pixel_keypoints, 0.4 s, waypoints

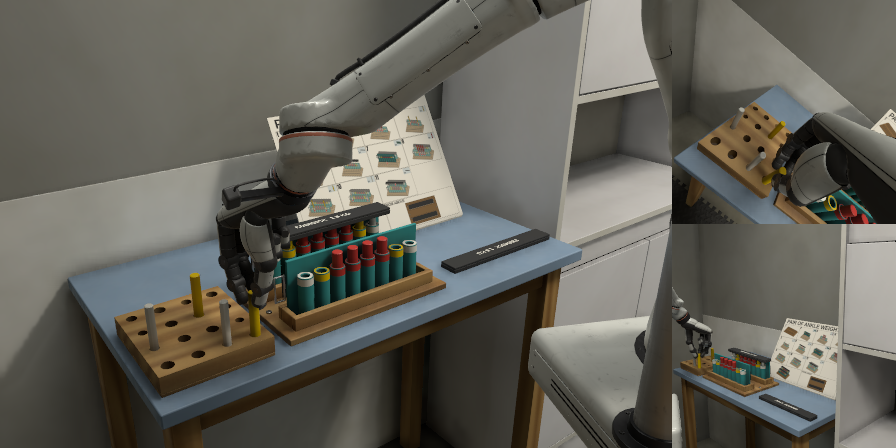R -121 100 947, 1 92 38, -64 -29 72, 5, tips 22 53 176, 34 78 178, 9 79 178, -14 57 91, -30 56 83. Base. Camera 1357, -1 -93 -38

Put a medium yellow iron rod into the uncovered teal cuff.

R411462490420581493413574489t501510496i499495498m500495498r500501494l501501495 B500500500
